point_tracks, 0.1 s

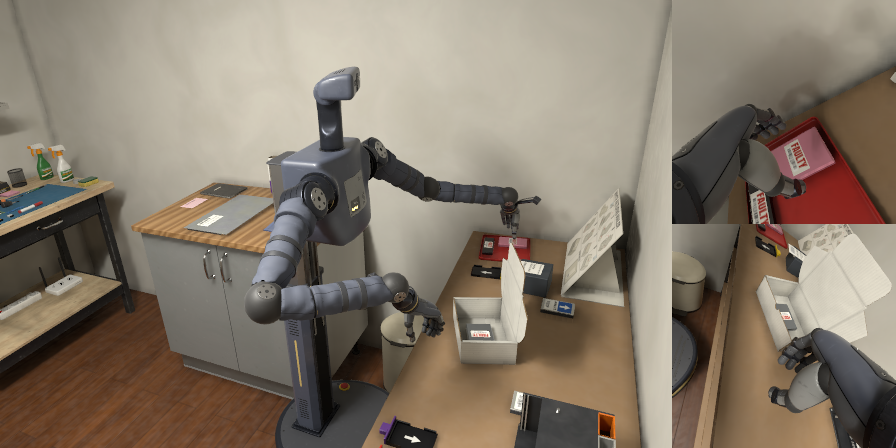R 225 295 1349, 6 91 41, 79 -29 53, 35, tips 15 22 125, 21 72 125, 4 72 126, -12 72 121, -28 75 109. L 741 29 2067, 16 91 38, -34 41 -85, 80, tips 15 1 124, 21 -94 125, 4 -94 125, -12 -94 121, -28 -95 107. Base. Camera 1789, -7 -91 -41
0: (418.7, 294.5, 1.300)
1: (411.2, 336.4, 1.335)
2: (425.4, 328.2, 1.364)
3: (0.015, 0.022, 0.125)
4: (0.021, 0.072, 0.125)
5: (0.004, 0.072, 0.126)
6: (-0.012, 0.072, 0.121)
7: (-0.028, 0.075, 0.109)
10: (513.0, 203.2, 2.022)
11: (513.5, 235.2, 2.025)
12: (514.2, 225.1, 2.110)
13: (0.015, 0.001, 0.124)
14: (0.021, -0.094, 0.125)
15: (0.004, -0.094, 0.125)
16: (-0.012, -0.094, 0.121)
17: (-0.028, -0.095, 0.107)
base: (0.000, 0.000, 0.000)

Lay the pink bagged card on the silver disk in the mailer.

0: (418.7, 294.6, 1.300)
1: (411.2, 336.5, 1.335)
2: (425.5, 328.3, 1.364)
7: (-0.028, 0.074, 0.109)
10: (512.5, 208.6, 2.031)
11: (513.0, 240.5, 2.034)
12: (513.7, 230.2, 2.118)
14: (0.021, -0.093, 0.126)
